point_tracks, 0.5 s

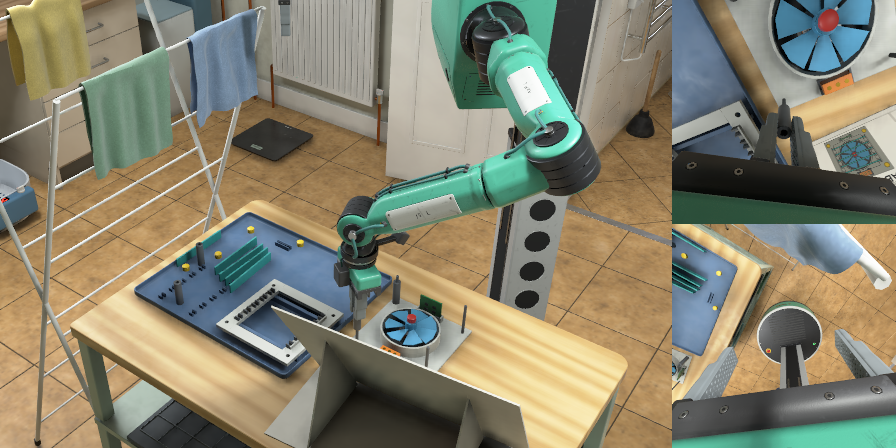R -114 -460 1899, 0 82 58, -6 -58 81, 110. L 42 164 1624, -1 82 58, 34 55 -77, 15. Base. Camera 2018, 1 -82 -58
0: (282.6, -33.8, 1.830)
1: (284.7, 30.3, 1.846)
2: (284.0, 8.3, 1.952)
10: (358.1, 259.0, 1.555)
11: (360.0, 314.0, 1.611)
12: (353.6, 302.8, 1.637)
base: (0.000, 0.000, 0.000)

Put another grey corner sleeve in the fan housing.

0: (282.7, -33.8, 1.830)
1: (284.7, 30.3, 1.846)
2: (284.0, 8.4, 1.952)
10: (357.9, 273.1, 1.574)
11: (359.0, 325.8, 1.633)
12: (354.0, 316.8, 1.654)
